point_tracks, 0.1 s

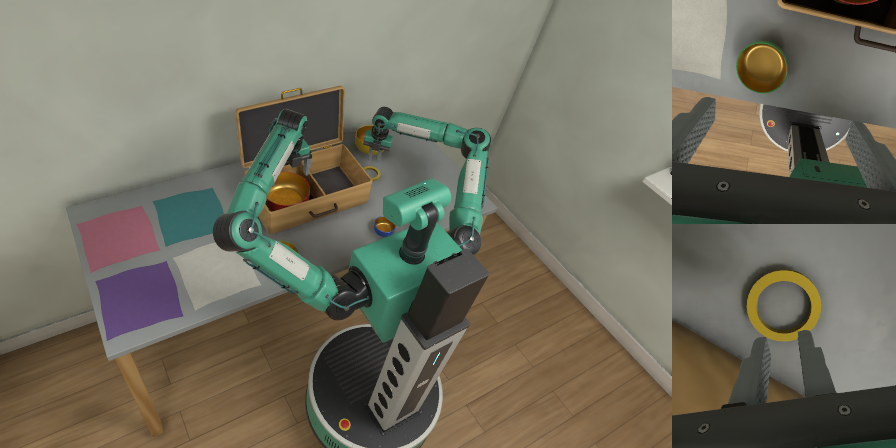R 161 -280 2136, -12 65 75, 96 26 -8, 24. L -150 -153 1612, -10 66 75, 86 -32 40, 110. Base. Camera 2293, 11 -66 -75
0: (378.1, 134.8, 2.046)
1: (368.0, 155.7, 2.138)
2: (378.0, 158.4, 2.134)
10: (289.7, 146.1, 1.522)
11: (306.2, 169.5, 1.638)
12: (269.7, 180.8, 1.586)
base: (0.000, 0.000, 0.000)

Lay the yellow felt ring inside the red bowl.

0: (378.0, 134.9, 2.046)
1: (368.4, 155.8, 2.138)
2: (377.7, 158.2, 2.134)
10: (289.6, 146.2, 1.522)
11: (306.2, 169.5, 1.638)
12: (269.7, 180.8, 1.586)
